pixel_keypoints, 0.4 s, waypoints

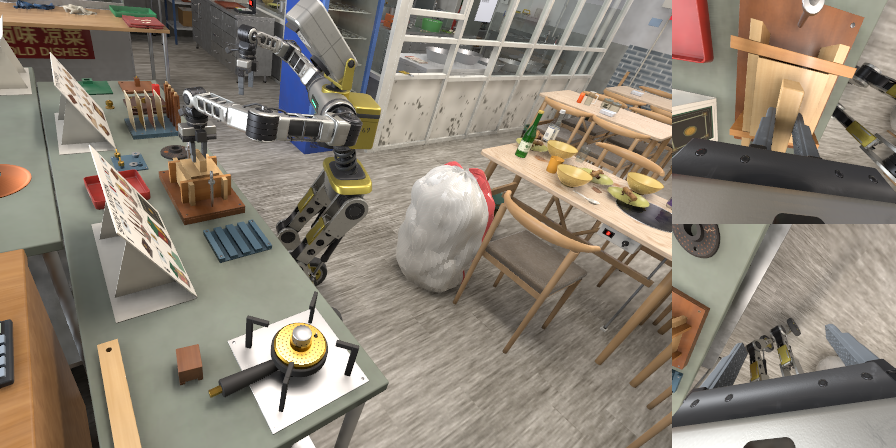R -379 -574 1608, -16 80 57, 13 -56 82, 110. L -472 -228 1313, -16 80 58, 82 -22 53, 23. Base. Camera 1603, 16 -80 -58

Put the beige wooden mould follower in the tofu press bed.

R411251500 L361358508366406503361407512 B500500500
